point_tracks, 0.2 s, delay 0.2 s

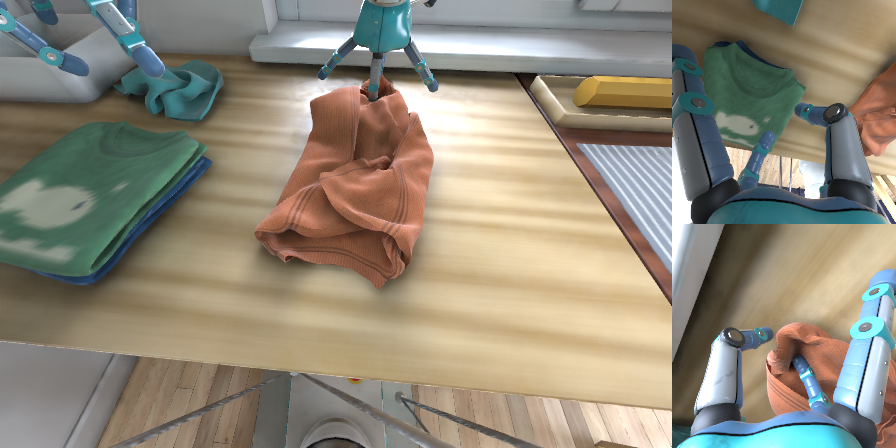R 70 -241 422, 4 41 91, -21 89 -39, 35, tips 0 -25 123, 95 0 109, 0 24 123, -95 0 109. L -220 -163 226, 0 57 82, 58 -67 47, 36, tips 0 25 123, 96 0 109, 0 -24 123, -93 0 111. Base. Head 0 56. Camera 240, 0 -56 -83
0: (385.3, -0.2, 0.313)
1: (377.1, 75.4, 0.433)
2: (372.4, 96.5, 0.411)
3: (0.000, -0.025, 0.123)
4: (0.095, 0.000, 0.109)
5: (0.000, 0.024, 0.123)
6: (-0.095, 0.000, 0.109)
10: (-79.7, -214.3, 0.127)
11: (129.9, 40.2, 0.239)
12: (68.5, 60.0, 0.213)
13: (0.000, 0.025, 0.123)
14: (0.096, 0.000, 0.109)
15: (0.000, -0.024, 0.123)
16: (-0.093, 0.000, 0.111)
base: (0.000, 0.000, 0.000)
head: (0.002, 0.977)

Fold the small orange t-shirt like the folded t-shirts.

0: (388.3, -17.5, 0.298)
1: (378.8, 66.4, 0.418)
2: (373.5, 87.4, 0.395)
3: (0.000, -0.024, 0.123)
4: (0.096, 0.000, 0.108)
6: (-0.096, 0.000, 0.108)
10: (-79.8, -214.3, 0.127)
11: (129.9, 40.2, 0.239)
12: (68.5, 60.0, 0.213)
14: (0.096, 0.000, 0.108)
15: (0.000, -0.025, 0.123)
16: (-0.096, 0.000, 0.108)
